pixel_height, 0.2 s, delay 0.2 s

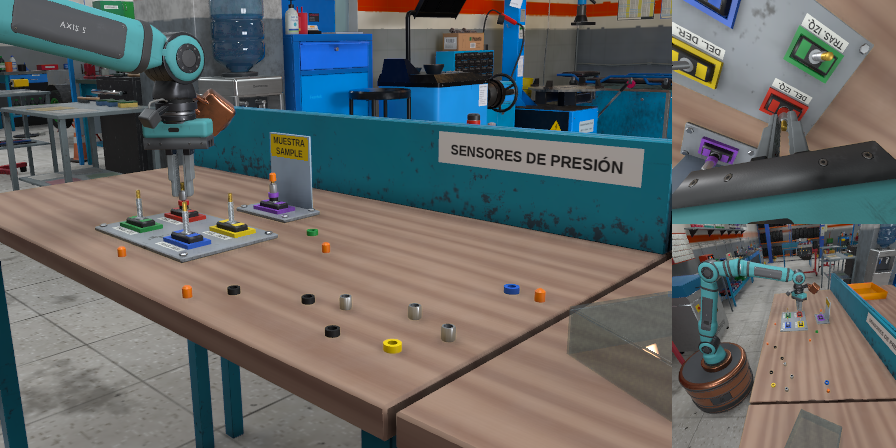R -274 237 1189, 0 100 0, -100 0 8, 12. Camera 296, -1 25 97, 100 2 0

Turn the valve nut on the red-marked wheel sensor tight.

R181189059500614500488
